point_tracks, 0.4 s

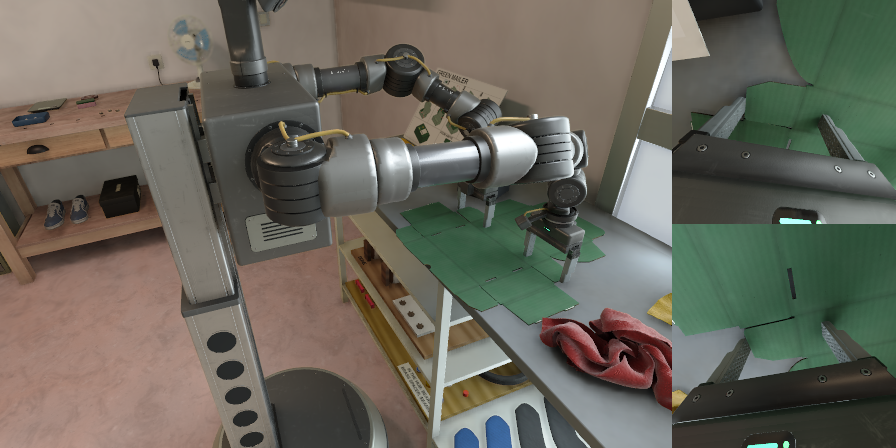R 496 94 994, 7 84 54, -39 -48 78, 100. L 394 -30 1203, 7 84 54, 39 47 -79, 102. Base. Camera 654, -7 -85 -53
0: (556.1, 220.1, 0.929)
1: (565.9, 277.5, 0.947)
2: (525.8, 249.3, 1.041)
10: (477.6, 174.7, 1.138)
11: (487.3, 222.6, 1.155)
12: (459.4, 203.3, 1.251)
base: (0.000, 0.000, 0.000)

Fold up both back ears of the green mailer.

0: (554.6, 220.6, 0.933)
1: (564.1, 277.7, 0.952)
2: (524.4, 249.5, 1.046)
10: (481.4, 167.7, 1.116)
11: (491.7, 216.7, 1.130)
12: (463.2, 198.3, 1.227)
